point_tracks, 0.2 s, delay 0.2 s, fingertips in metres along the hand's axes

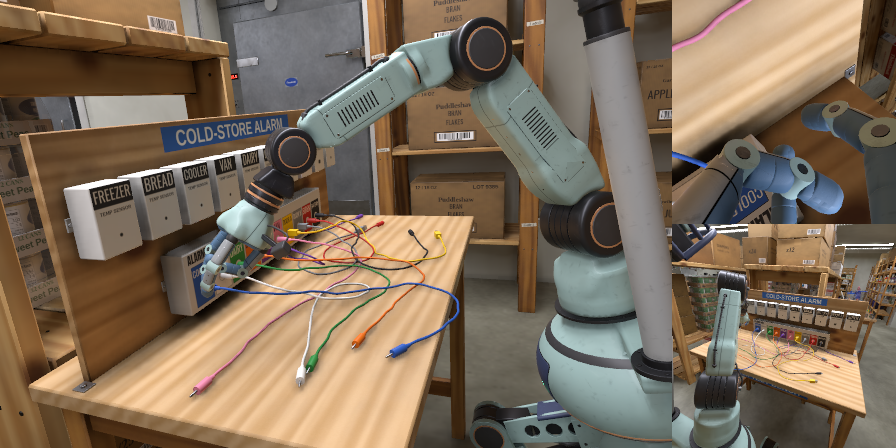R -196 102 718, -49 87 6, -82 -44 -36, 33, tips 0 28 102, 20 11 147, -20 11 146. Base. Camera 371, -8 -96 -26
0: (249.9, 221.3, 0.711)
1: (229.6, 291.8, 0.728)
2: (199.4, 279.1, 0.709)
3 thumb: (0.000, 0.028, 0.102)
4 index: (0.020, 0.011, 0.147)
5 middle: (-0.020, 0.011, 0.146)
base: (0.000, 0.000, 0.000)

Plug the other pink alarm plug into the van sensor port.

0: (241.0, 232.9, 0.678)
1: (222.2, 310.0, 0.682)
2: (190.7, 300.1, 0.652)
5 middle: (-0.020, 0.011, 0.147)
